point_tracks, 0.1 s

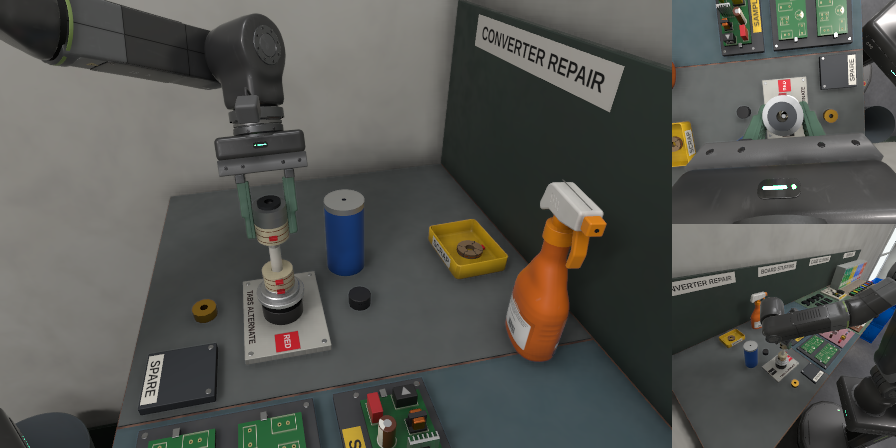R -86 3 593, 11 98 16, -98 13 -14, 44. Base. Camera 1434, -4 -83 -56
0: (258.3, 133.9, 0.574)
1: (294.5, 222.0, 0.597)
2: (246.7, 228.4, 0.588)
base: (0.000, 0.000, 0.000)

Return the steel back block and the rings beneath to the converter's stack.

0: (259.7, 146.3, 0.584)
1: (291.8, 232.9, 0.606)
2: (252.1, 238.4, 0.599)
